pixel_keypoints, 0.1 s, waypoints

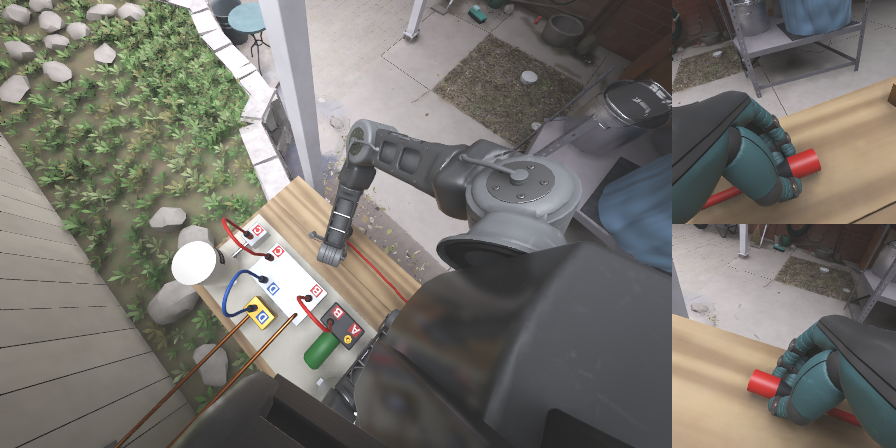R -3 22 923, -26 4 96, 71 -66 22, 16, tips 15 31 124, 24 64 125, 7 60 125, -10 40 63. L 323 342 816, 26 55 79, -72 66 -22, 20, tips 15 -25 124, 23 -63 125, 6 -58 125, -10 -40 65. Base. Camera 900, 0 -31 -95

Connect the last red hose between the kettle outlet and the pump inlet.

R507506500496509502500504499t504531487i497482494m499485492r500500497 L589626501585641503588635498t504465486i498516494m499514492r500500497 B500500500
